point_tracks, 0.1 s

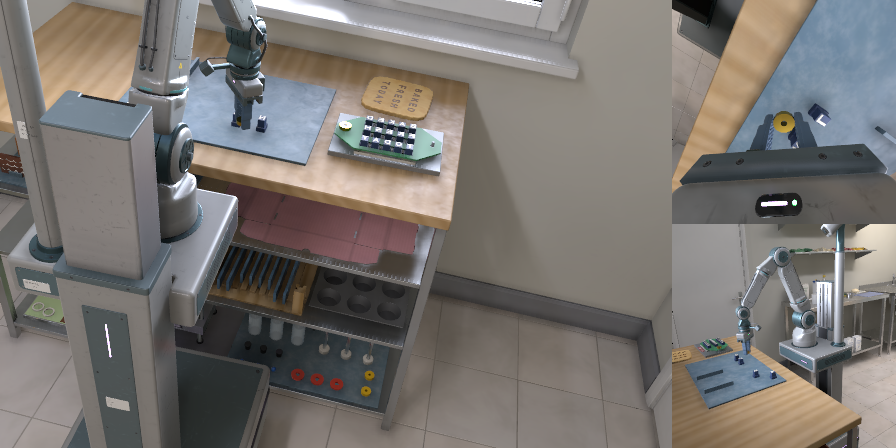R -218 -243 1647, -12 75 65, -46 -62 64, 29. Base. Camera 971, 11 -75 -65
0: (243.3, 73.2, 1.569)
1: (245.6, 124.4, 1.631)
2: (237.9, 113.5, 1.662)
base: (0.000, 0.000, 0.000)

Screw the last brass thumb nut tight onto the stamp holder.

0: (250.2, 64.1, 1.555)
1: (250.5, 112.7, 1.627)
2: (246.1, 108.5, 1.638)
